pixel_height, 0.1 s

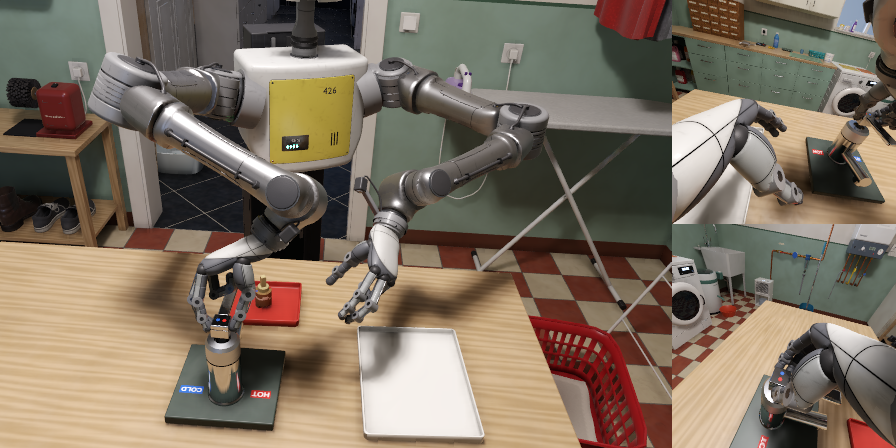R -150 595 658, -5 90 -43, -100 -2 6, 22, tips 15 29 134, 26 68 135, 7 68 135, -11 46 60. L 40 619 768, -67 71 -21, -30 0 95, 89, tips 10 2 134, 25 -104 136, 7 -104 135, -11 -43 71. Base. Camera 773, 3 52 85, 100 -6 0

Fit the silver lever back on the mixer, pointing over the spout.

R220324171500500500485t500527491i498486495m499488495r500500500 L338294153500500500499t500500500i500500500m500500500r500500500 B500500500
